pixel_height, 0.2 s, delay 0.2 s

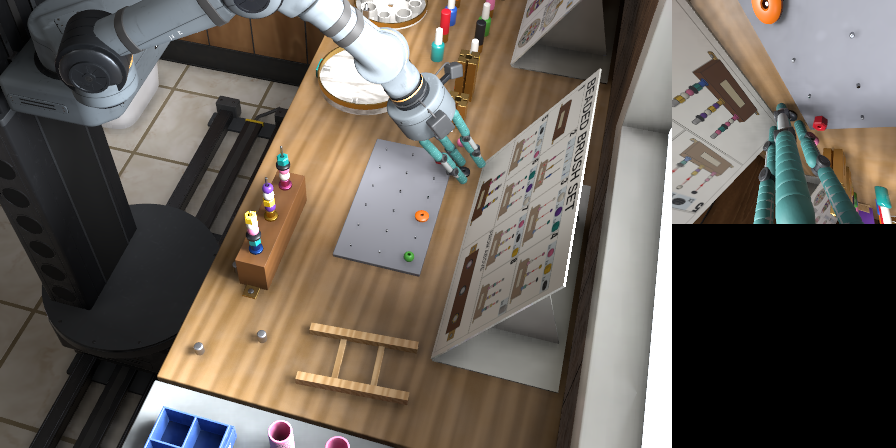R 209 1099 1002, 53 85 -1, -85 53 3, 34. Base. Camera 1122, -2 78 62, 100 2 0

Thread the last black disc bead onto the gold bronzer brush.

R465163028500500500491
